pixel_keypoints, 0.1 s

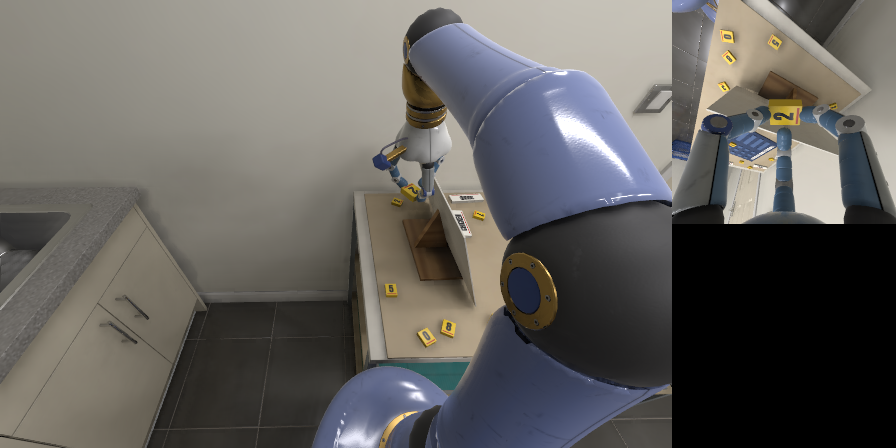R 161 -75 545, 15 60 79, -7 -79 61, 27, tips 0 -25 147, 23 15 146, -10 6 142. Base. Camera 681, 0 -70 -71

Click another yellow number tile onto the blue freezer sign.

R619344505611433510607417494t500510496i491488496m500500499 B500500500
